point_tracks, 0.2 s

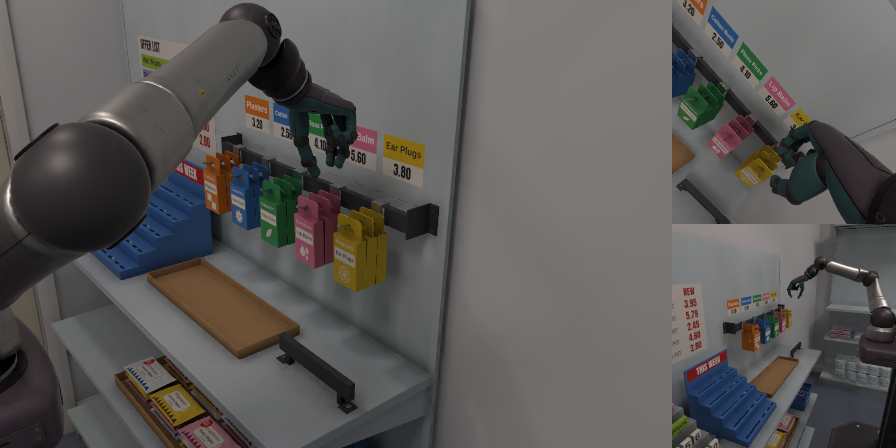R -17 -89 927, 15 90 41, 61 -41 68, 31, tips 15 24 124, 24 69 125, 7 70 125, -10 40 66, -22 39 60. Base. Camera 642, 1 -93 -37
0: (310.5, 82.3, 0.878)
1: (312.9, 168.6, 0.910)
2: (334.3, 156.9, 0.944)
3: (0.015, 0.024, 0.124)
4: (0.024, 0.069, 0.125)
5: (0.007, 0.070, 0.125)
6: (-0.010, 0.040, 0.066)
7: (-0.022, 0.039, 0.060)
base: (0.000, 0.000, 0.000)

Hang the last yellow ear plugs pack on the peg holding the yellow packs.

0: (312.0, 59.1, 0.859)
1: (304.8, 148.1, 0.886)
2: (324.0, 139.9, 0.925)
7: (-0.021, 0.039, 0.060)
